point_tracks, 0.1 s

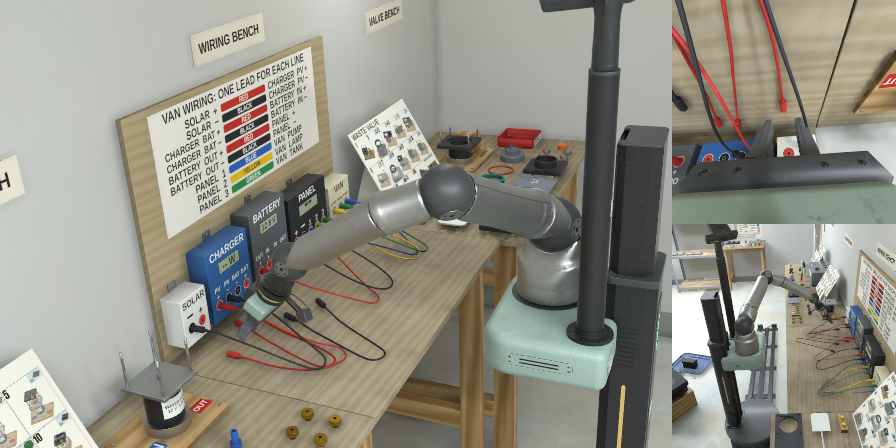R -189 227 1721, -44 68 58, -46 38 -80, 30. Base. Camera 951, -8 -92 -39
0: (269.0, 293.5, 1.651)
1: (253.4, 323.3, 1.741)
2: (240.5, 334.6, 1.701)
base: (0.000, 0.000, 0.000)

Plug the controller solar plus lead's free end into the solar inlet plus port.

0: (261.4, 306.6, 1.677)
1: (246.3, 335.3, 1.767)
2: (233.4, 346.7, 1.727)
